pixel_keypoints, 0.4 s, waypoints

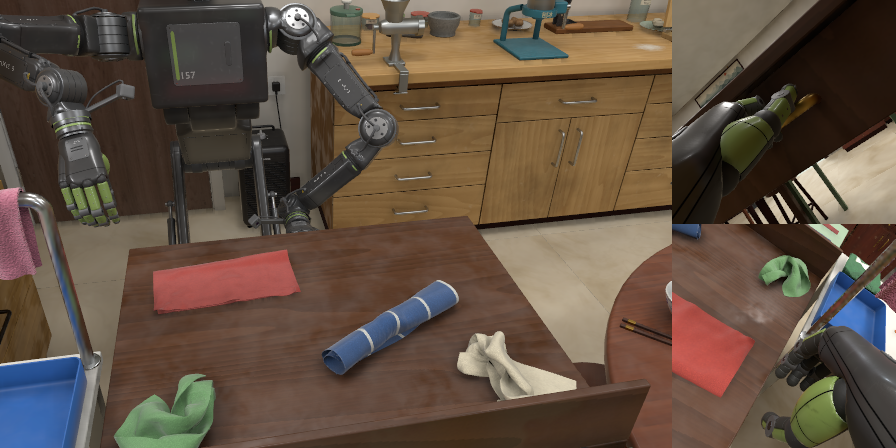R -396 -25 1068, 15 80 58, 29 53 -80, 36, tips 15 21 124, 21 72 125, 4 72 125, -13 73 121, -27 75 109. L -79 107 1360, 16 92 -35, -10 37 92, 0, tips 64 -96 80, 23 -81 105, 5 -84 111, -13 -79 106, -34 -98 105. Base. Camera 1496, 1 -84 -54

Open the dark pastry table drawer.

R250389500276467498276489502t500500500i500500500m500500500r500500500 L456494507463569507464565507t501500499i500500500m500499500r500500500l499502500 B500500500
